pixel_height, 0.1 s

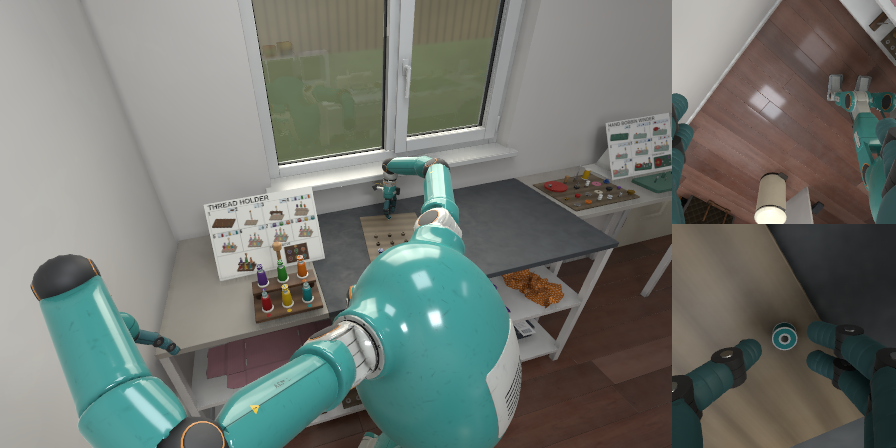R 201 848 1346, 0 100 2, 42 -2 91, 31, tips 0 -25 146, 12 24 147, -12 24 147. L -384 535 340, 0 100 0, 60 0 80, 126, tips 0 75 145, 12 -74 147, -12 -74 147. Base. Camera 892, -3 56 83, 100 6 0

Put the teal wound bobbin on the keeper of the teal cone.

R388213032500500500501t500500500i500500500m500500500 L133378357 B500500500
